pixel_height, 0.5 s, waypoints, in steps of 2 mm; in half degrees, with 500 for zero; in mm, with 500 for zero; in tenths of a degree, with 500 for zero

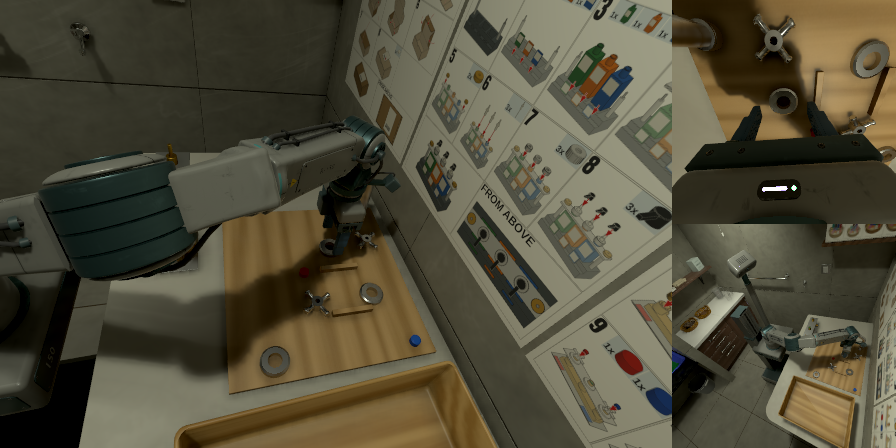R 90 500 466, 0 100 -1, 29 -1 -96, 66. Base. Camera 1432, 13 70 70, 98 -19 0

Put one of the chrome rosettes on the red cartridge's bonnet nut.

R330244452501500500500 B500500500
